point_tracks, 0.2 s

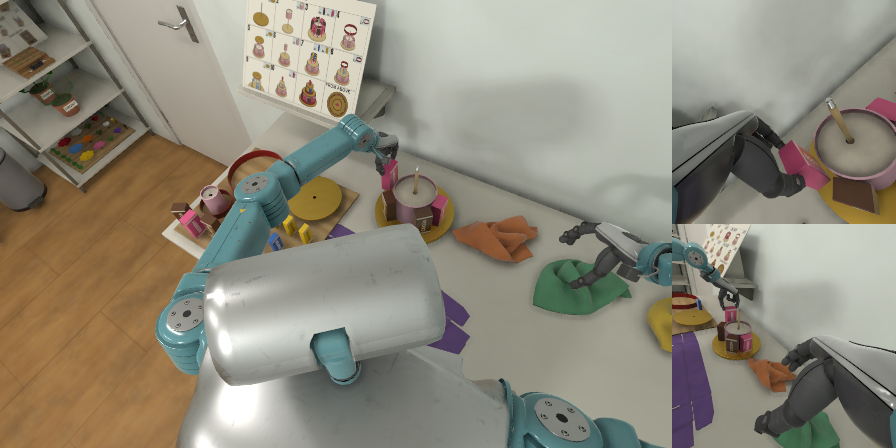R 452 69 730, -31 47 83, 15 -83 53, 81, tips 15 -2 124, 21 95 126, 4 95 125. L 146 -169 1088, 15 58 80, -58 71 -40, 26, tips 16 -18 124, 14 -74 125, 6 -45 62. Base. Camera 990, -12 -55 -83
0: (631.0, 230.8, 0.631)
1: (576.4, 283.7, 0.704)
2: (566.8, 236.7, 0.757)
3: (0.015, -0.002, 0.124)
4: (0.021, 0.095, 0.126)
5: (0.004, 0.095, 0.125)
10: (384.3, 131.1, 0.991)
11: (382.0, 168.9, 1.078)
12: (390.7, 158.4, 1.097)
13: (0.016, -0.018, 0.124)
14: (0.014, -0.074, 0.125)
15: (0.006, -0.045, 0.062)
base: (0.000, 0.000, 0.000)

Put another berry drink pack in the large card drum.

0: (631.0, 230.7, 0.631)
1: (576.4, 283.7, 0.703)
2: (566.7, 236.5, 0.757)
10: (384.7, 141.0, 1.019)
11: (383.8, 175.3, 1.110)
12: (389.5, 168.2, 1.122)
13: (0.016, -0.039, 0.120)
14: (0.018, -0.055, 0.121)
